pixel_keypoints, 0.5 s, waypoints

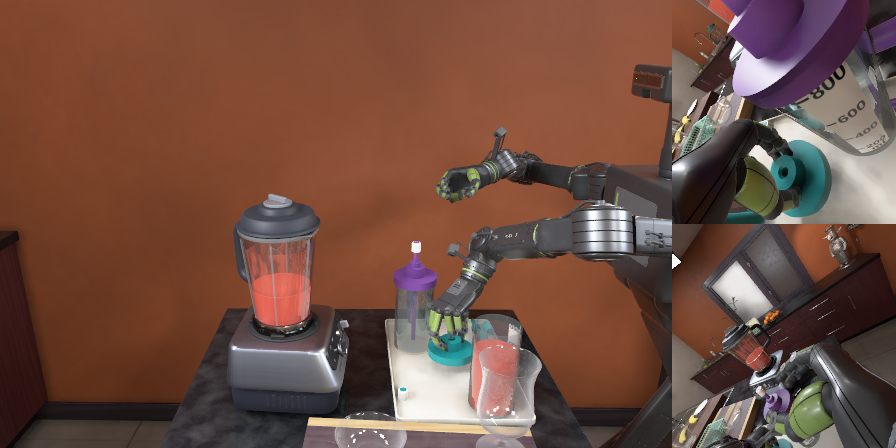R 295 -76 1331, -27 54 -80, -96 -8 26, 35, tips 15 22 124, 23 72 126, 6 72 125, -10 40 66, -21 39 60. L 247 251 1190, 8 98 20, 88 -16 44, 36, tips 15 -20 124, 24 -71 125, 6 -72 125, -10 -41 57, -21 -41 52. Base. Camera 1604, -1 -95 -31

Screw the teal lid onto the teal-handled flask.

R624418500633453499607451501t500500500i500500500m500501500r500500500l500500500 L610591499620666496604673502t501490498i499505499m500505499r499499499l500499499 B500500500
